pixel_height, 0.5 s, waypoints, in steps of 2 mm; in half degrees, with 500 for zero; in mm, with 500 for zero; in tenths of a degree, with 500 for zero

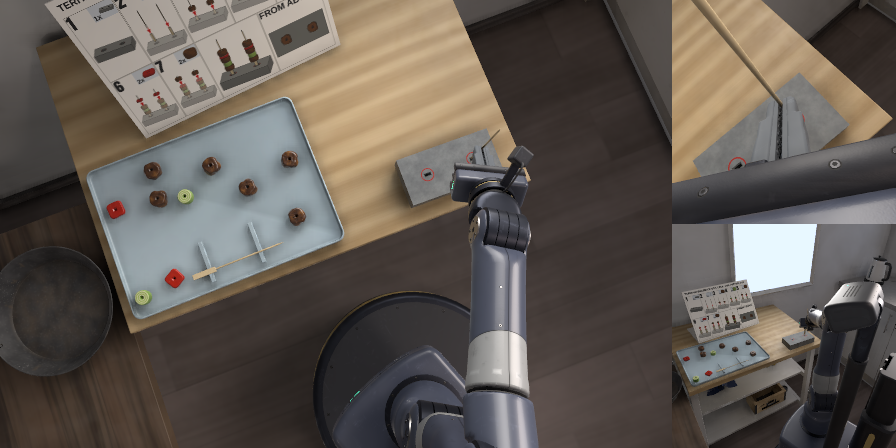R 240 945 234, 8 71 70, 99 -1 -11, 2. Base. Camera 1869, -1 99 12, 100 1 0

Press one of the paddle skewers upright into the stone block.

R478155455500500500502 B500500500
